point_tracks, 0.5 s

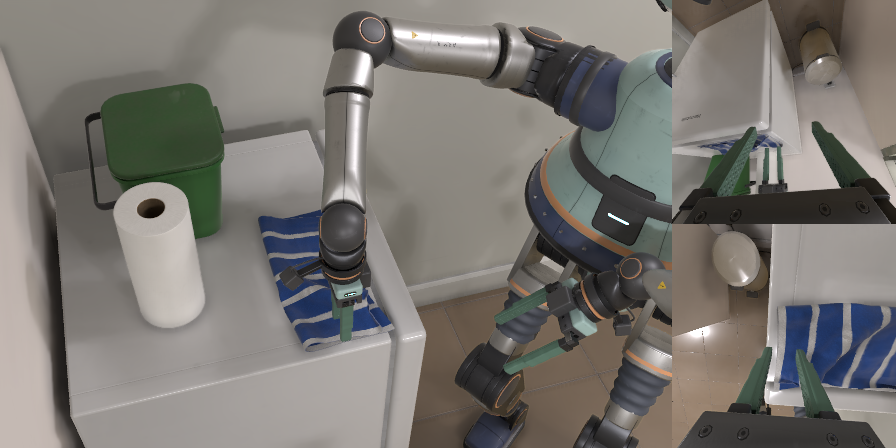R 9 159 1304, 0 68 74, -27 -71 65, 34. L 267 183 1258, -71 48 51, 2 75 -67, 80. Camera 1113, 1 -67 -74
0: (341.4, 275.2, 1.215)
1: (345.5, 335.5, 1.286)
2: (336.1, 308.9, 1.321)
10: (573.8, 307.7, 1.197)
11: (512.4, 368.5, 1.225)
12: (501.8, 314.2, 1.291)

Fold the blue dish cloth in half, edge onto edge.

0: (348.0, 271.6, 1.216)
1: (354.2, 328.2, 1.292)
2: (339.7, 309.1, 1.317)
10: (564.2, 304.1, 1.204)
11: (500.9, 353.0, 1.245)
12: (494.8, 320.7, 1.285)
